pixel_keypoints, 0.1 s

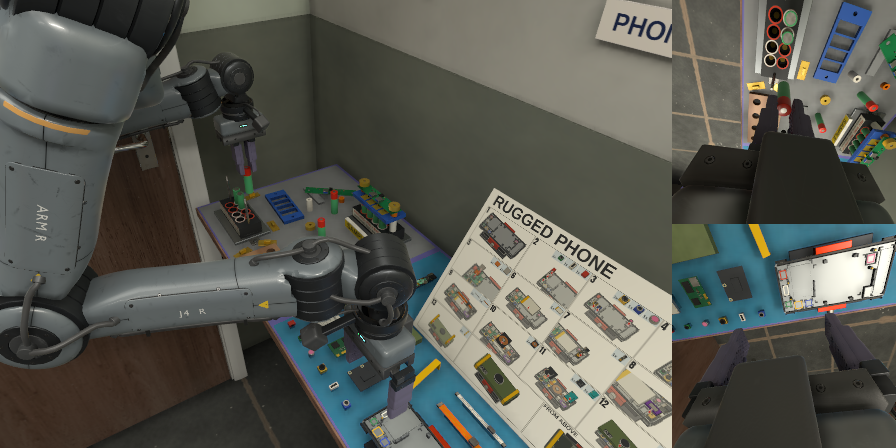R 56 220 655, 1 80 60, 51 51 -69, 94. L -201 -129 1028, 2 80 60, 86 -32 40, 17. Base. Camera 1497, -2 -80 -60

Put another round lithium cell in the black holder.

R541645500516687500562776499 L398354537413422533400428536
